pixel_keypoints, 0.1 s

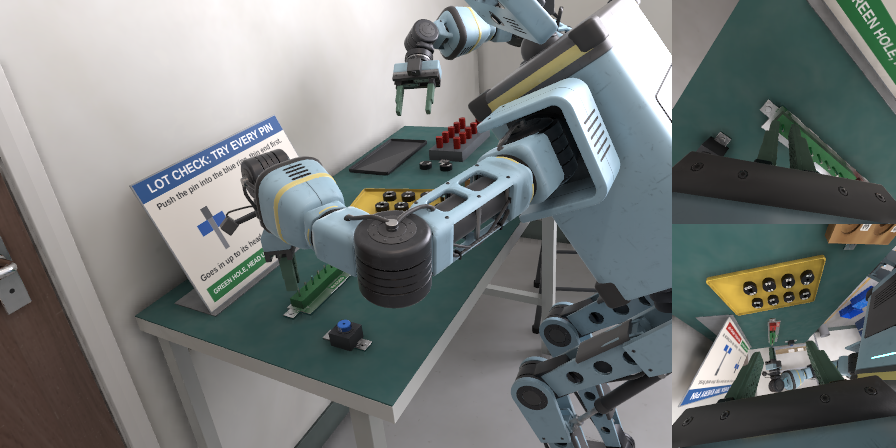R 186 -276 1333, -14 93 -35, 94 2 -34, 60. L -79 102 1007, 16 89 44, 6 -45 89, 15. Base. Camera 575, -16 -89 -44

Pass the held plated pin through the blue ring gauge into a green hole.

R580265500560329500592326500 L441467479456549483453566478 B500500500
